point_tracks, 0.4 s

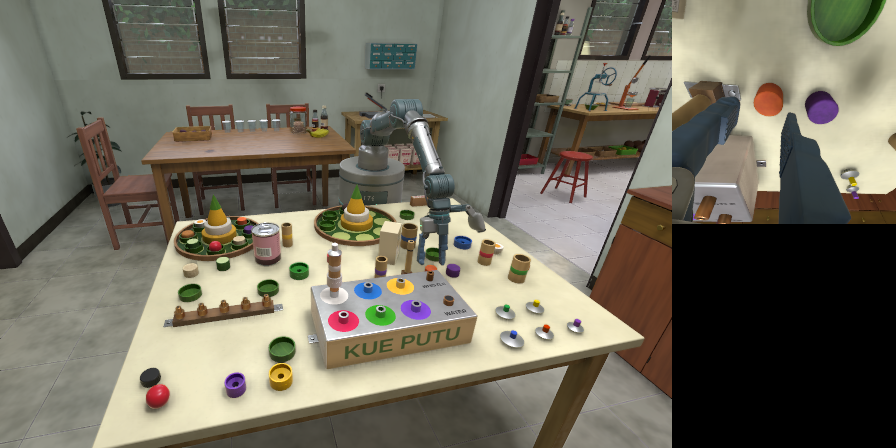R 346 123 1170, 7 98 20, 100 -7 -1, 54. Base. Camera 694, 1 -89 -45
0: (438.4, 224.7, 1.145)
1: (427.7, 260.6, 1.170)
2: (450.0, 259.1, 1.169)
base: (0.000, 0.000, 0.000)

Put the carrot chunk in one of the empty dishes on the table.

0: (438.5, 226.6, 1.148)
1: (427.8, 262.4, 1.173)
2: (450.0, 260.9, 1.172)
